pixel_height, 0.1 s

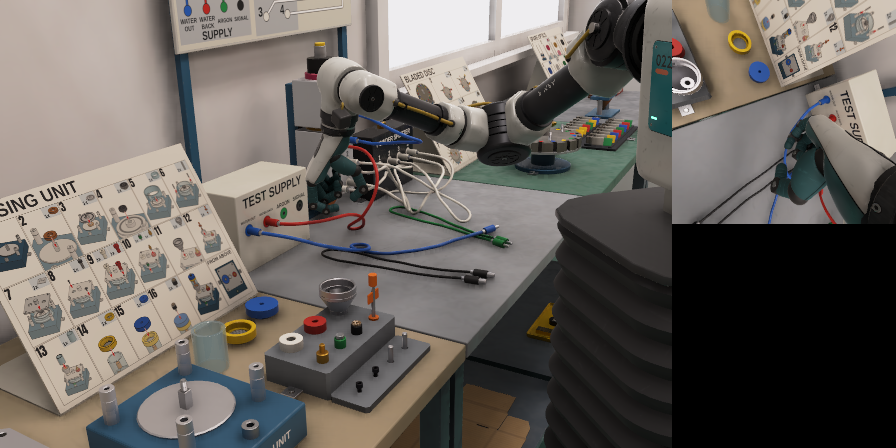R 4 402 1197, 47 88 8, -88 47 6, 12, tips 17 28 106, 18 67 107, 7 43 75, -10 40 66, -21 39 60. Base. Camera 548, -1 34 94, 100 4 0

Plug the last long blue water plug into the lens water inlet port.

R347206145500500500501t500500500i500500500r500500500l500500500 B479481501
